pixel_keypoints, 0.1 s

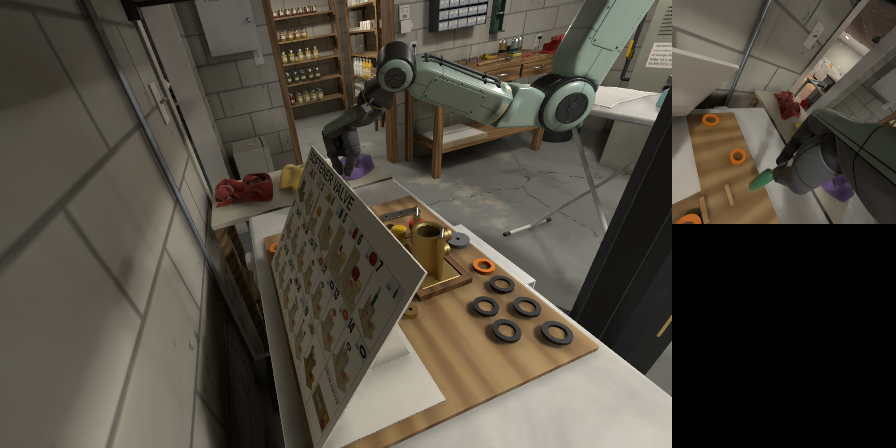R 19 -139 759, 7 81 58, -81 -30 51, 0, tips 19 43 148, 22 65 150, 8 52 81, -13 49 73. Base. Camera 476, -13 -83 -55

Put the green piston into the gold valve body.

R505324459512401463504399463t501509497i501490497m500500497r500501498 B500500500
